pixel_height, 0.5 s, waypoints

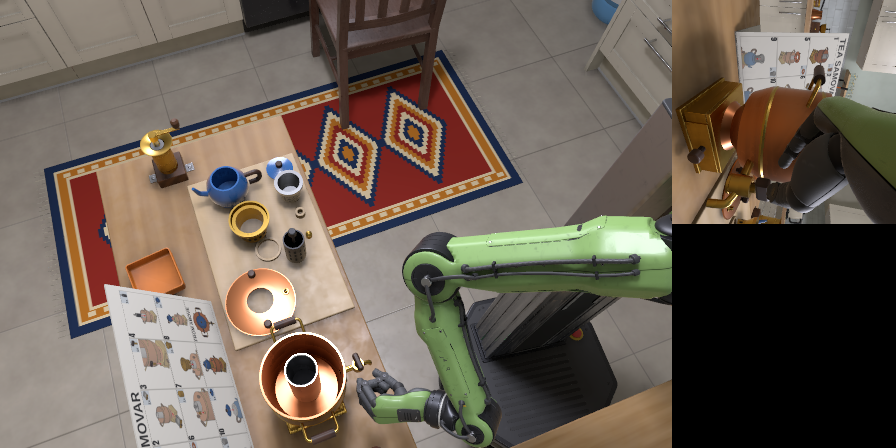R 51 1091 212, -45 50 74, -88 -11 -47, 9, tips 15 29 125, 15 64 125, 7 43 74, -10 40 66. Camera 1249, -1 89 45, 100 1 0

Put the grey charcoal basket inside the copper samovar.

R373389161496489495512t500492500i500508500m500500500r500500500
